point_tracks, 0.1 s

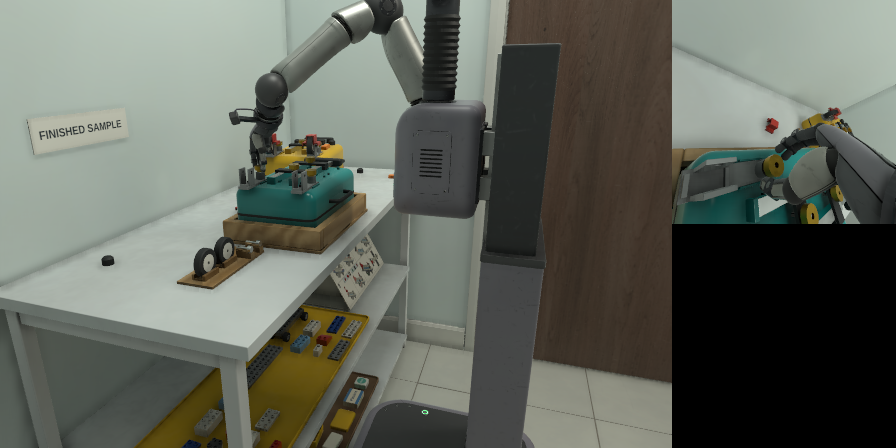R -180 -140 1168, 2 95 31, -38 -28 88, 34, tips 12 16 104, 20 63 106, 5 62 105, -8 34 55. Base. Camera 1153, -1 -95 -31
0: (255.8, 112.7, 1.130)
1: (262.1, 166.2, 1.144)
2: (256.6, 162.2, 1.191)
3: (0.012, 0.016, 0.104)
4: (0.020, 0.063, 0.106)
5: (0.005, 0.062, 0.105)
6: (-0.008, 0.034, 0.055)
base: (0.000, 0.000, 0.000)

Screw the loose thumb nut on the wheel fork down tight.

0: (256.0, 112.9, 1.130)
1: (268.0, 165.5, 1.154)
2: (250.8, 163.3, 1.181)
5: (0.005, 0.063, 0.105)
6: (-0.008, 0.033, 0.055)
